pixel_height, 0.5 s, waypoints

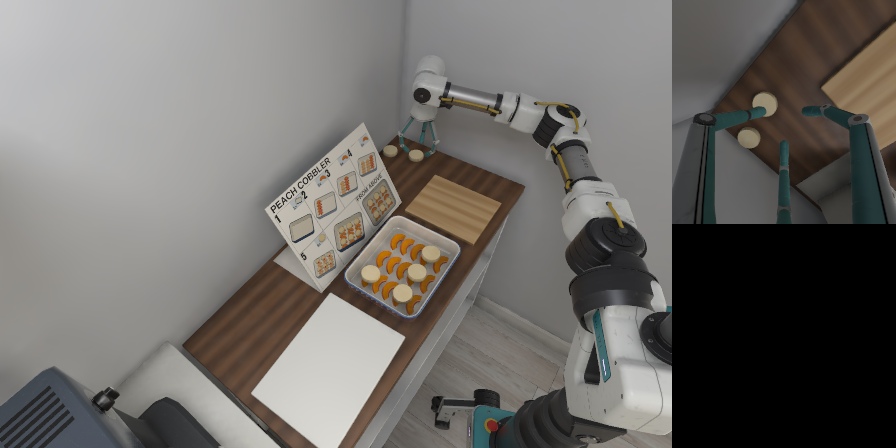R 217 903 1069, -1 100 9, -38 8 -92, 63, tips 0 -38 200, 33 19 199, -33 19 199. Base. Camera 989, -6 77 64, 100 7 0

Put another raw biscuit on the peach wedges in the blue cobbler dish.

R416144062502503501501t500500500i500500500m500500500 B500500500
